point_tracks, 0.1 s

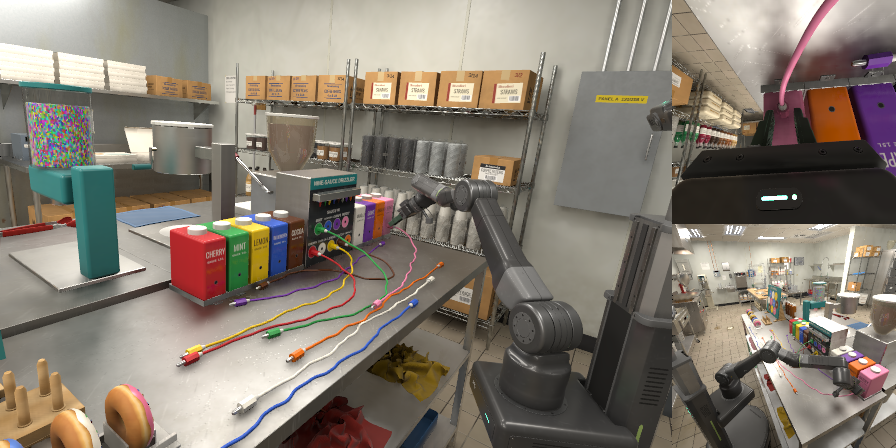R 249 -5 1703, -62 55 56, -58 16 -80, 27. Base. Camera 471, 7 -97 -25
0: (412.9, 205.8, 1.636)
1: (395.2, 221.0, 1.722)
2: (390.1, 222.7, 1.684)
base: (0.000, 0.000, 0.000)

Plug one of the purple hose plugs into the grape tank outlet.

0: (415.7, 203.6, 1.613)
1: (398.6, 218.9, 1.703)
2: (392.8, 220.4, 1.667)
